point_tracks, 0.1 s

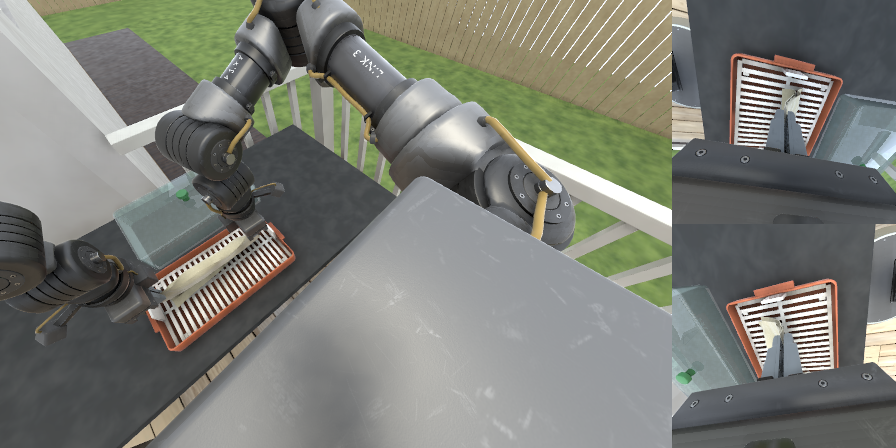R -212 18 569, -11 43 90, 68 69 -25, 3. L -386 157 482, -11 43 90, -67 -69 25, 3. Base. Camera 616, 0 -54 -84
0: (238.4, 206.5, 0.462)
1: (248.9, 226.8, 0.572)
2: (254.1, 233.1, 0.566)
10: (111.9, 285.8, 0.375)
11: (153.0, 291.7, 0.485)
12: (158.0, 299.9, 0.479)
base: (0.000, 0.000, 0.000)

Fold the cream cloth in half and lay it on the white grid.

0: (222.9, 185.4, 0.444)
1: (238.6, 212.8, 0.553)
2: (244.2, 219.4, 0.546)
10: (86.1, 263.3, 0.357)
11: (136.6, 277.7, 0.466)
12: (141.4, 286.4, 0.458)
base: (0.000, 0.000, -0.001)
